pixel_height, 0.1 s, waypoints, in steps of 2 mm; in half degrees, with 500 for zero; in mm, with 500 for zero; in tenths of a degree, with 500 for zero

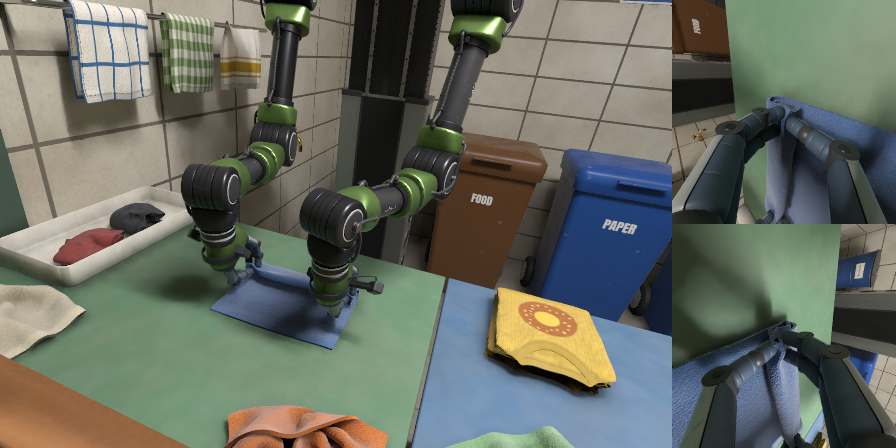R -144 433 689, 26 70 67, 25 -72 65, 4, tips 0 -17 146, 12 5 147, -12 4 147. L 54 435 610, 26 70 67, -25 71 -65, 2, tips 0 10 145, 12 -7 147, -12 -10 148. Base. Camera 1273, 4 43 90, 100 -8 0

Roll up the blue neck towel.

R250264418493500503496t500512496i500490496m500491496 L344293418492500503498t500489496i500510495m500513495 B500500500
